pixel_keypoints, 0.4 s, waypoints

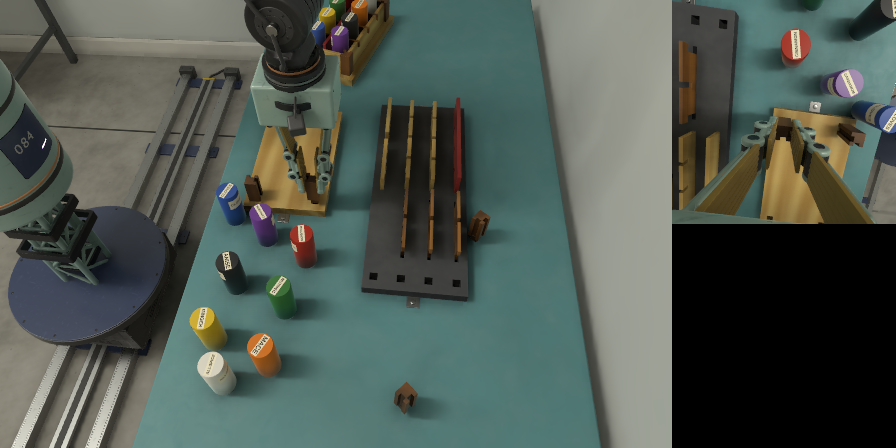R -44 -83 927, 6 58 81, -99 -7 12, 21. Camera 775, -5 -57 -82

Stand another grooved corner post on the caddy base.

R469369514484439513468438512
